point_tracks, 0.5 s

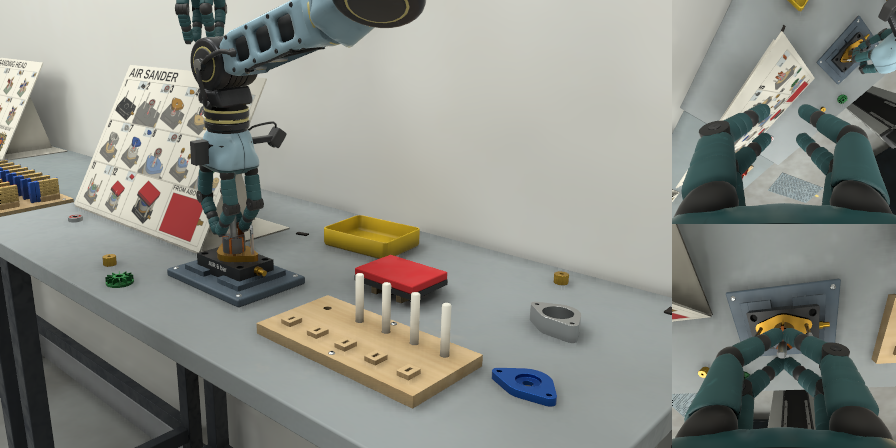R -148 -1 999, -2 94 34, 63 27 -73, 0, tips 19 -8 130, 19 6 131, -19 5 130, -19 -6 130. L -211 -304 1141, 1 96 29, -9 29 -95, 28, tips 18 22 131, 19 -22 131, -19 -22 131, -19 22 131. Base. Camera 1258, -1 -96 -29
0: (226.6, 137.7, 0.959)
1: (225.6, 220.1, 1.007)
2: (233.1, 224.0, 0.992)
3: (0.019, -0.008, 0.130)
4: (0.019, 0.006, 0.131)
5: (-0.019, 0.005, 0.130)
6: (-0.019, -0.006, 0.130)
10: (197.9, -47.6, 1.106)
11: (198.7, 33.3, 1.118)
12: (206.7, 32.1, 1.164)
13: (0.018, 0.022, 0.131)
14: (0.019, -0.022, 0.131)
15: (-0.019, -0.022, 0.131)
16: (-0.019, 0.022, 0.131)
base: (0.000, 0.000, 0.000)

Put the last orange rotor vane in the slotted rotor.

0: (227.5, 136.5, 0.959)
1: (226.4, 218.9, 1.007)
2: (233.9, 222.8, 0.992)
3: (0.019, 0.001, 0.126)
4: (0.019, -0.010, 0.123)
5: (-0.019, -0.009, 0.123)
6: (-0.019, 0.009, 0.123)
10: (198.0, -47.6, 1.106)
11: (198.8, 33.4, 1.118)
12: (206.8, 32.1, 1.164)
13: (0.019, 0.022, 0.130)
15: (-0.019, -0.023, 0.131)
16: (-0.019, 0.023, 0.131)
